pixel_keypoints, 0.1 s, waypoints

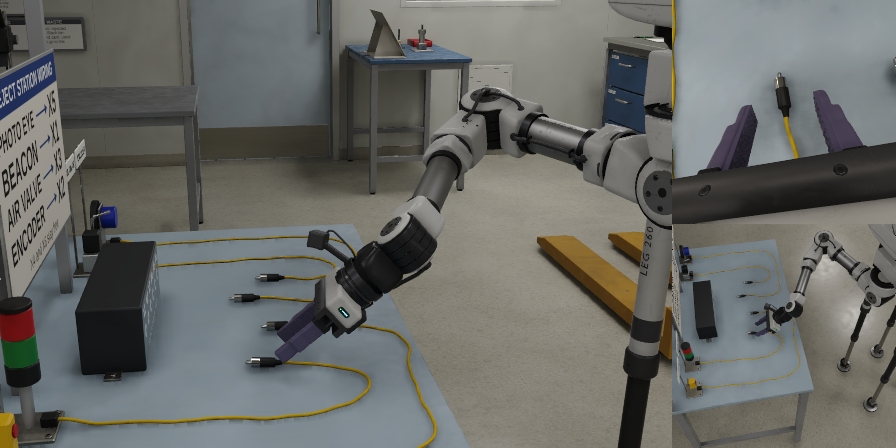R -71 168 1158, -75 63 19, -2 -30 95, 54. Base. Camera 549, 0 -95 -30

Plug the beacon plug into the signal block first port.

R506604501443695509445669494 B500500500
